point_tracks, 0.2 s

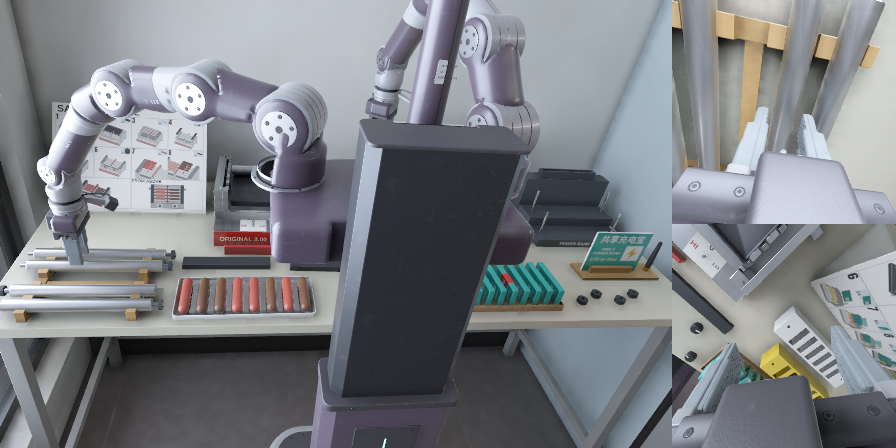R 115 -218 1320, -10 83 54, 39 -47 79, 94. L -600 71 1140, -10 84 53, -13 -54 83, 33. Base. Camera 1610, 10 -84 -53
0: (384.7, 99.4, 1.255)
1: (370.6, 149.8, 1.274)
2: (384.1, 135.6, 1.365)
10: (68.2, 209.4, 1.076)
11: (81.2, 246.8, 1.162)
12: (74.3, 260.3, 1.118)
base: (0.000, 0.000, 0.000)

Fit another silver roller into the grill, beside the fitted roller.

0: (384.7, 99.4, 1.255)
1: (370.7, 149.9, 1.275)
2: (384.2, 135.7, 1.365)
10: (70.4, 218.2, 1.088)
11: (83.0, 254.4, 1.174)
12: (76.2, 268.1, 1.130)
